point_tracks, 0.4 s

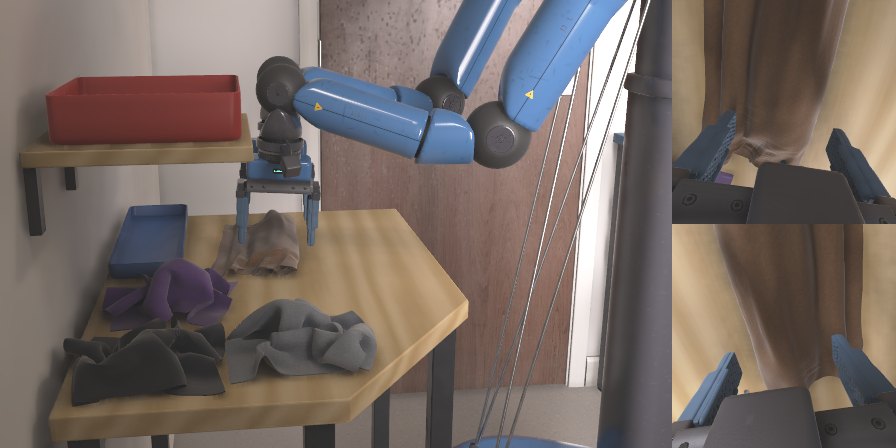R -102 -22 1441, -4 98 21, -100 -3 -7, 94. L -91 17 1297, -5 95 31, 100 3 7, 94. Base. Camera 402, 0 -96 -27
0: (277.1, 140.3, 1.415)
1: (308.6, 211.2, 1.444)
2: (241.8, 209.4, 1.437)
10: (278.4, 157.9, 1.260)
11: (312.9, 235.0, 1.301)
12: (238.6, 232.7, 1.293)
base: (0.000, 0.000, 0.000)

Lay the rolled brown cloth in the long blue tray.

0: (273.9, 152.3, 1.420)
1: (308.4, 221.4, 1.449)
2: (241.9, 222.5, 1.442)
10: (273.6, 172.7, 1.265)
11: (312.7, 246.9, 1.306)
12: (238.7, 248.8, 1.300)
